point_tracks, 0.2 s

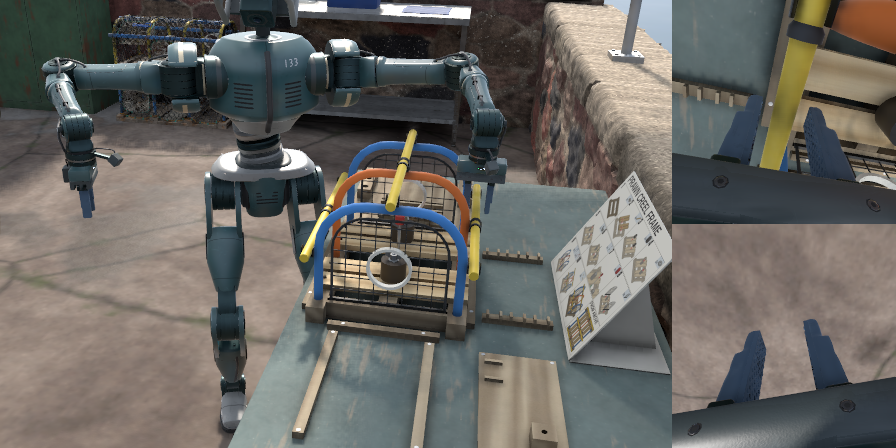R -607 -36 1696, -2 91 41, 16 41 -90, 34. L 335 -40 1646, -2 90 43, -98 -10 17, 37. Base. Camera 826, 2 -90 -43
0: (81.1, 162.1, 1.646)
1: (89.6, 204.1, 1.720)
2: (86.0, 212.8, 1.672)
10: (481.5, 158.7, 1.594)
11: (463.8, 205.0, 1.650)
12: (487.9, 207.3, 1.641)
base: (0.000, 0.000, 0.000)

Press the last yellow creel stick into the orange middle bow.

0: (81.2, 162.1, 1.647)
1: (89.6, 204.1, 1.720)
2: (86.0, 212.7, 1.672)
10: (483.0, 143.9, 1.577)
11: (465.0, 191.2, 1.634)
12: (489.4, 193.5, 1.625)
